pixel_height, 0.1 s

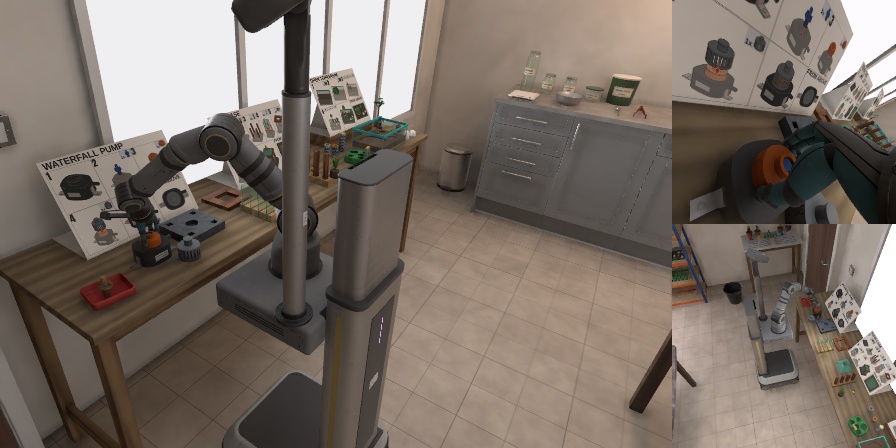R -510 702 1101, -1 100 0, -4 0 100, 49, tips 14 7 105, 18 69 105, 3 69 105. Base. Camera 770, 3 49 87, 100 -6 0

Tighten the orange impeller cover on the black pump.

R149237067500552500485t500529495i499485498m501492498 B500500500
